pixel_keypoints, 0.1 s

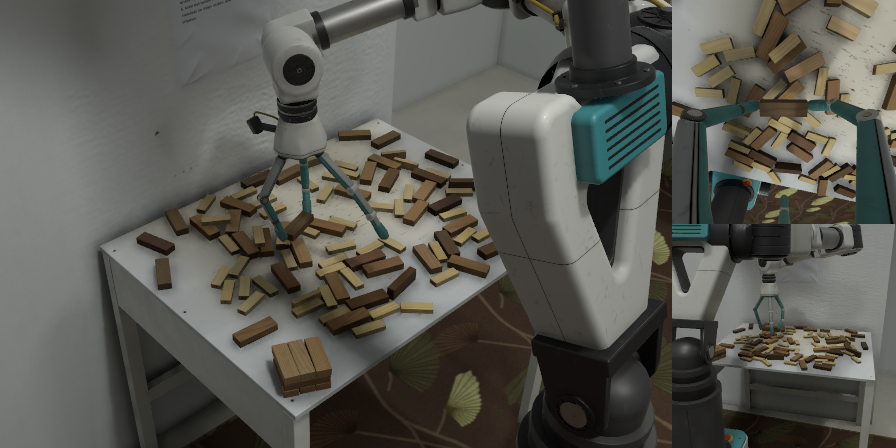R -47 2 1371, 5 82 57, 85 -34 41, 139, tips 0 -45 199, 39 22 199, -119 69 177. Base. Camera 881, 1 -81 -59

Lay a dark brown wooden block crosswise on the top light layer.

R464456441425567454514541429t500503500i497495499m500500500
